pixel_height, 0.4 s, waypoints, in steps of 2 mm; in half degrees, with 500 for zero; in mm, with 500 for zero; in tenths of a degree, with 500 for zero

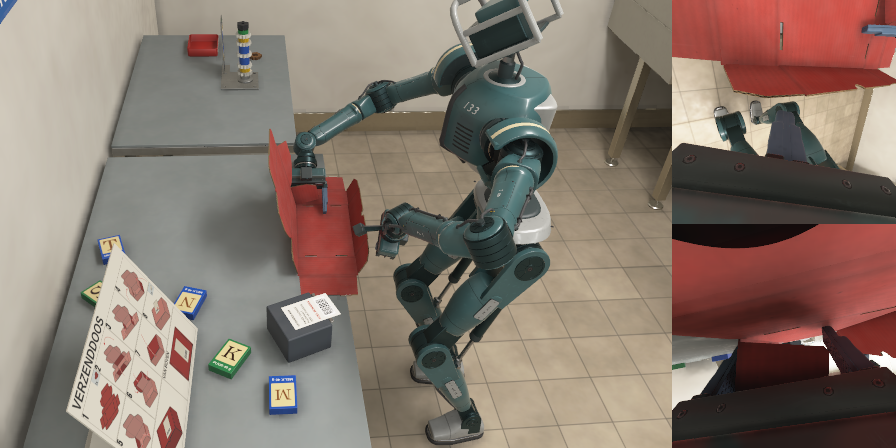R -31 1168 1573, 7 51 -86, 100 0 8, 90. L 164 1127 1370, -14 84 53, 13 -51 85, 0. Base. Camera 1985, 3 61 79, 100 -4 0

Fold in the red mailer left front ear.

R306211403503500503499 L366262419504489479500
